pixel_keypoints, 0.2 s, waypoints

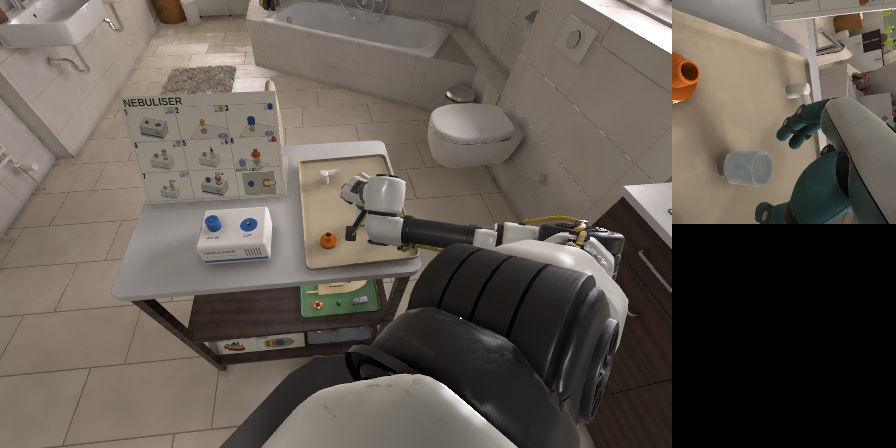R 72 -48 816, 32 27 91, -74 -53 42, 63, tips 15 8 124, 24 86 125, 6 86 125, -10 40 66, -22 39 60. Base. Head -47 52. Camera 700, 0 -61 -79

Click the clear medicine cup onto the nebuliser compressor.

R513447509539485506513459509t500500500i500500500m500500500r500500500l500500499 B500500500
